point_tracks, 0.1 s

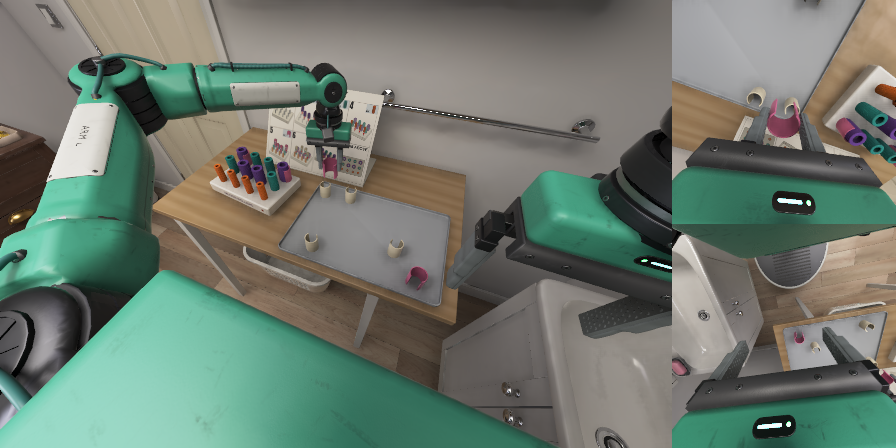R 179 71 215, -1 63 78, -92 -30 23, 110. L -17 -172 654, 1 63 77, -99 -13 11, 43. Camera 559, 0 -63 -77
0: (666.2, 214.2, 0.121)
1: (603.1, 324.1, 0.199)
2: (450.5, 272.7, 0.230)
10: (327.8, 123.9, 0.561)
11: (318.5, 163.0, 0.657)
12: (339.8, 165.1, 0.650)

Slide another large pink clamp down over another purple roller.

0: (665.9, 214.6, 0.121)
1: (603.1, 324.3, 0.200)
2: (450.5, 272.9, 0.230)
10: (305.0, 119.2, 0.571)
11: (300.0, 158.1, 0.668)
12: (318.8, 160.8, 0.659)
